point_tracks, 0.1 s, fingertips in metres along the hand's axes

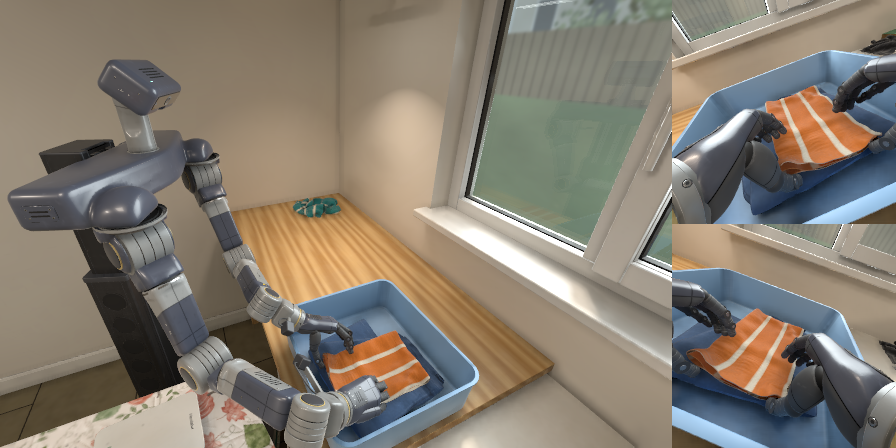R 50 401 718, 2 61 79, 89 -37 27, 68, tips 15 5 124, 21 88 125, 5 88 125, -12 89 122, -27 90 109. L -2 348 820, 33 92 19, -89 37 -26, 68, tips 15 -5 124, 21 -88 125, 4 -88 125, -12 -89 121, -28 -90 109. Base. Camera 1542, 0 -89 -46
0: (359.0, 386.4, 0.623)
1: (339.8, 406.3, 0.707)
2: (373.0, 386.5, 0.730)
3 thumb: (0.015, 0.005, 0.124)
4 index: (0.021, 0.088, 0.125)
5 middle: (0.005, 0.088, 0.125)
6 ring: (-0.012, 0.089, 0.122)
7 little: (-0.027, 0.090, 0.109)
10: (318.8, 315.3, 0.798)
11: (319.2, 363.0, 0.808)
12: (349.0, 346.8, 0.832)
13 thumb: (0.015, -0.005, 0.124)
14 index: (0.021, -0.088, 0.125)
15 middle: (0.004, -0.088, 0.125)
16 ring: (-0.012, -0.089, 0.121)
17 little: (-0.028, -0.090, 0.109)
base: (0.000, 0.000, 0.000)

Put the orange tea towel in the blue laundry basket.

0: (359.3, 386.0, 0.623)
1: (339.8, 406.1, 0.706)
2: (373.0, 386.4, 0.730)
4 index: (0.021, 0.089, 0.125)
10: (319.2, 315.0, 0.797)
11: (319.2, 362.7, 0.808)
12: (349.1, 346.6, 0.831)
14 index: (0.021, -0.089, 0.125)
